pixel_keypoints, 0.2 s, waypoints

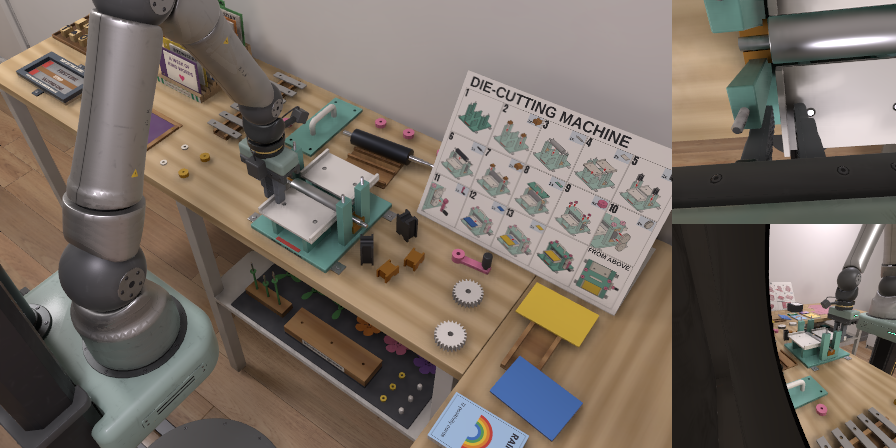R -121 -60 1274, 4 67 74, 78 44 -44, 18. Camera 981, -5 -67 -74

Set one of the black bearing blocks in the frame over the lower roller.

R429368483429433484443445484
